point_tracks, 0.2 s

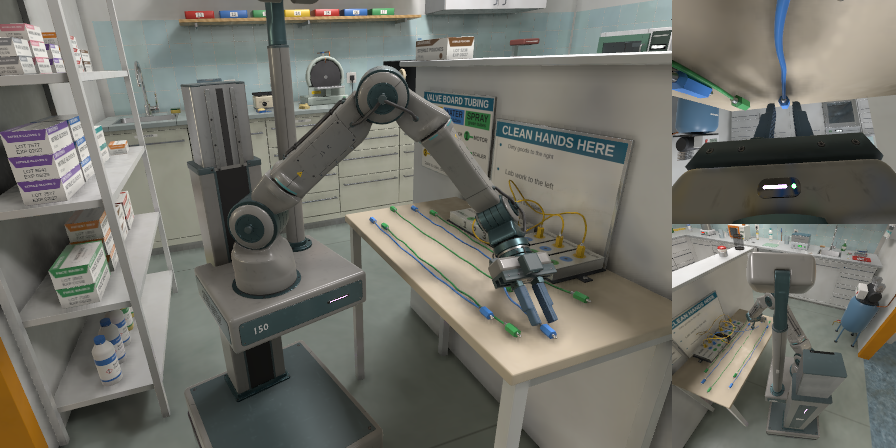R 386 174 755, 20 86 -46, 97 -12 19, 24. Base. Camera 1193, -5 -93 -37
0: (515.4, 258.2, 0.810)
1: (531.0, 318.1, 0.751)
2: (551.6, 314.2, 0.759)
base: (0.000, 0.000, 0.000)

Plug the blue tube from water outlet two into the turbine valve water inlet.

0: (517.4, 262.7, 0.805)
1: (533.5, 323.3, 0.746)
2: (554.1, 319.3, 0.754)
